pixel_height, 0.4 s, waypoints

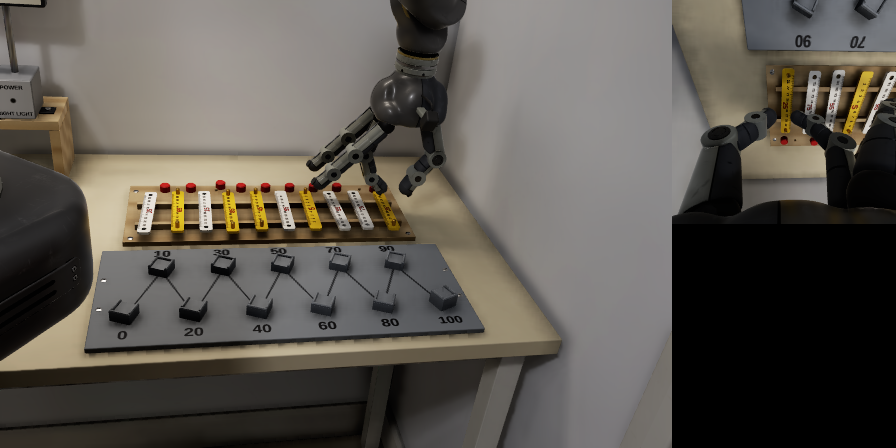R 135 457 929, -3 100 -1, -99 -3 -15, 18, tips 0 -22 176, 30 122 160, 0 19 178, -30 122 160. Camera 520, 5 50 86, 100 -10 0

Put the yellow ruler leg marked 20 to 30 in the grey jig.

R391186052501500499501t500500500i500503497m500501500r500503497
